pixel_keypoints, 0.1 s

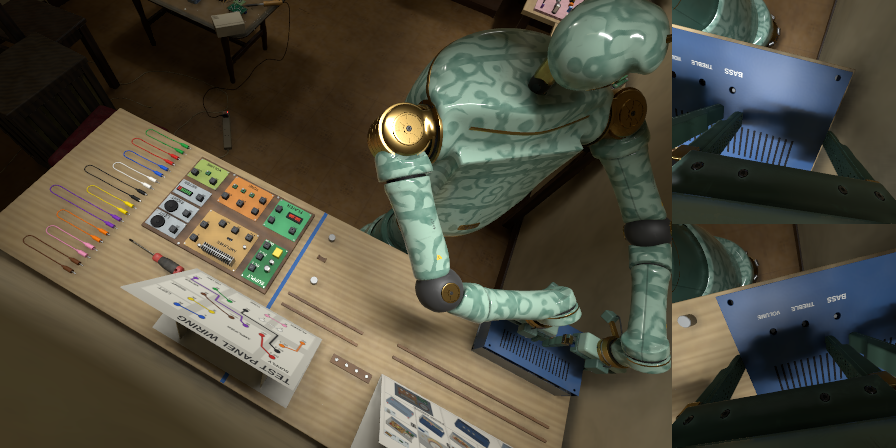R 478 277 961, -2 47 88, 89 41 -20, 110. L 611 345 941, -21 37 90, 86 50 -1, 110. Base. Camera 1034, 10 -44 -89

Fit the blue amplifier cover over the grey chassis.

R698636501652636501701670500 L766689503745710504704673501 B500500500
